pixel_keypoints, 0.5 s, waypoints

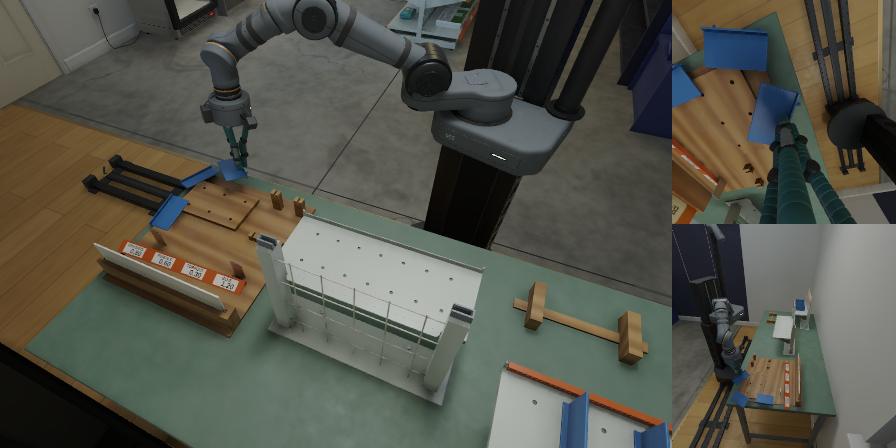R -268 -168 1078, -2 74 67, 6 -67 74, 7. Base. Camera 768, -3 -66 -75

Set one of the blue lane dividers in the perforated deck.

R410364413419428426417422419 B500500500
